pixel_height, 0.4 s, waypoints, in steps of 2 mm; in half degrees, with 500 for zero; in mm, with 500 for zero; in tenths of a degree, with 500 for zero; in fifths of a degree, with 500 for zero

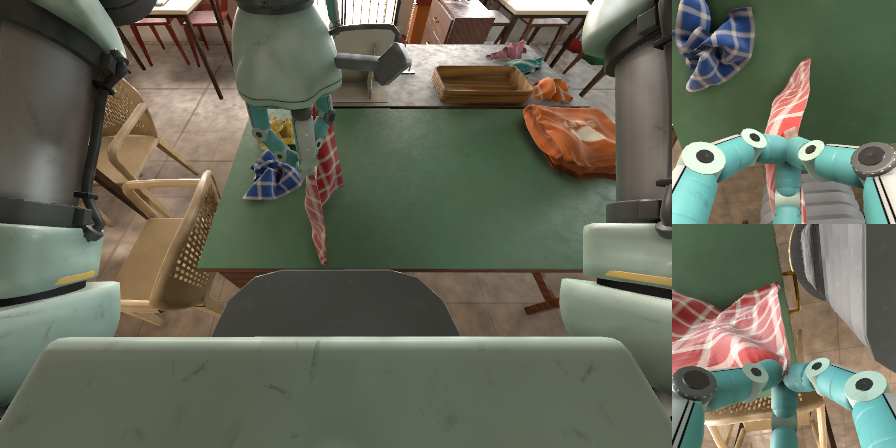R -42 200 219, 0 100 0, -65 0 -76, 0, tips 0 -9 143, 5 5 142, -5 3 142. L -43 197 496, 1 100 -1, 91 0 42, 0, tips 0 8 142, 7 0 141, -8 -2 142. Base. Head 0 58. Camera 1388, 0 85 53, 100 0 0

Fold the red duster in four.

R301157597500500500525t500522485i474483476m526485477 L313052599500500500522t500481486i474512478m528513478 B500500500 E499499
